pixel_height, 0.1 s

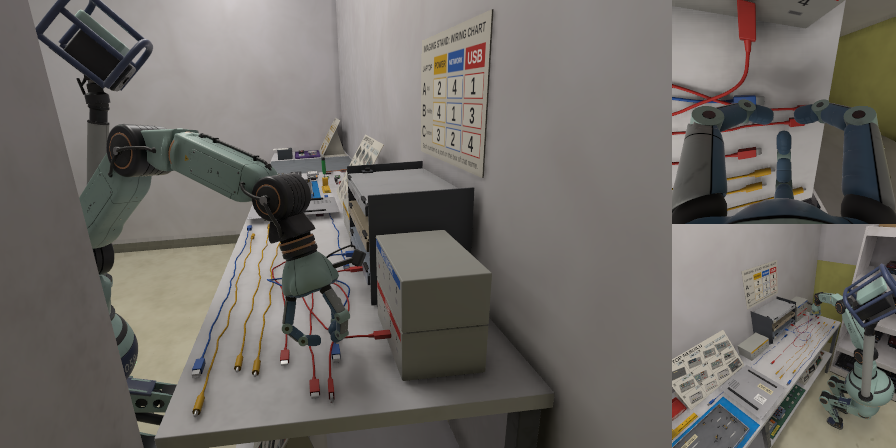R -32 388 578, 26 93 -26, -37 -15 -92, 26, tips 0 -21 133, 19 10 133, -18 10 133. Base. Camera 448, -2 31 95, 100 6 0

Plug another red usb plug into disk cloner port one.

R324343057494530501499t500501500i500500500m500500500
